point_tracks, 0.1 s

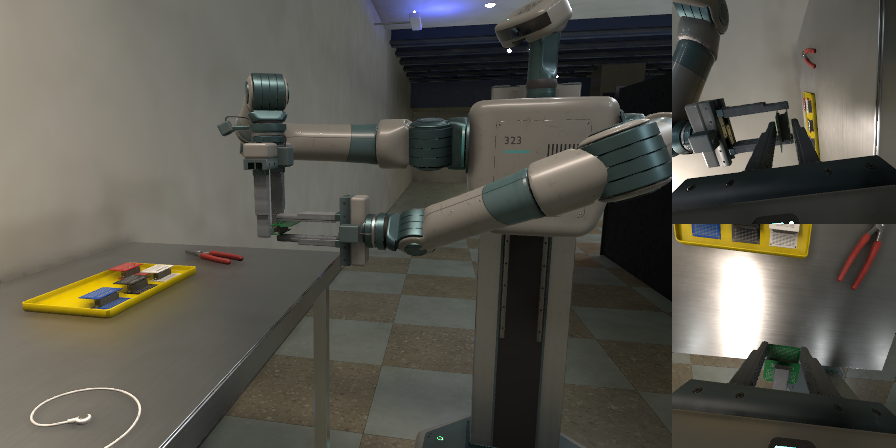R -128 8 921, 1 98 17, 26 -17 95, 59. L -102 7 914, -97 -4 25, 1 98 17, 29. Camera 274, 0 -99 -17
0: (268.4, 165.9, 0.900)
1: (262.2, 230.6, 0.884)
2: (278.0, 223.5, 0.959)
10: (342.6, 228.7, 0.884)
11: (283.5, 238.6, 0.918)
12: (282.8, 214.1, 0.910)

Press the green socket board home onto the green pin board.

0: (268.5, 166.2, 0.900)
1: (263.6, 230.4, 0.890)
2: (276.9, 224.3, 0.953)
10: (342.9, 228.8, 0.883)
11: (283.8, 238.7, 0.917)
12: (283.1, 214.4, 0.909)
